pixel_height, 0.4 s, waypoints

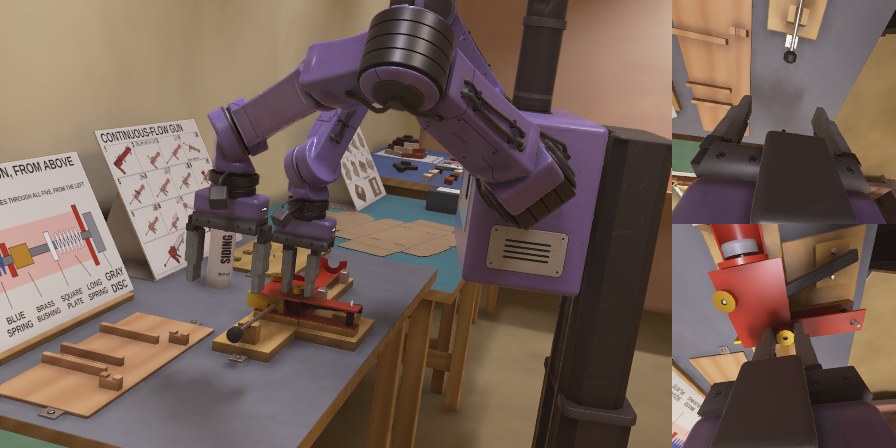R -16 415 1401, -1 100 1, 96 1 -27, 29. L -117 347 1174, 1 100 1, 96 0 -28, 87. Base. Camera 492, 2 21 98, 99 -12 0

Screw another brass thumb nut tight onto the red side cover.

R297285077500432499500 L225276145500500500500 B500500501
